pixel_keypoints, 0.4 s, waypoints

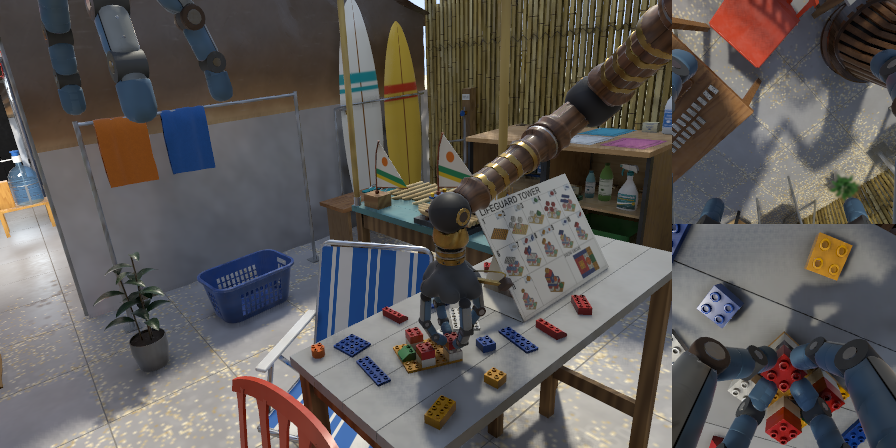R 254 242 997, 10 94 33, -97 17 -19, 25, tips 0 -22 178, 22 -1 178, 0 23 178, -23 0 178. L -199 -105 382, 10 94 33, 77 -28 57, 195, tips 0 110 179, 110 0 179, 0 -110 179, -110 0 179. Base. Camera 642, -10 -94 -33

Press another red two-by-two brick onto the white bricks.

R613594501621665500608669503t500515492i477501486m501477487r522500488 L220104500 B500500500
